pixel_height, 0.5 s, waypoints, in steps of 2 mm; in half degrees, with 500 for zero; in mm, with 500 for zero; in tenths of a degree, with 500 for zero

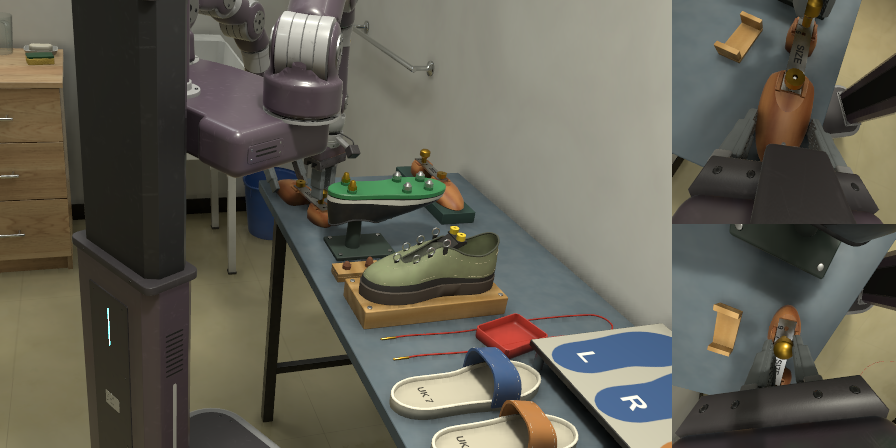R 35 687 1546, 0 100 1, -62 1 -78, 26. L -47 739 1689, 39 70 -59, -83 0 -55, 73. Base. Camera 1563, 4 44 89, 100 -10 0

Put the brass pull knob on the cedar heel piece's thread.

R321191437500624501474 L289183412500500500500 B500500500
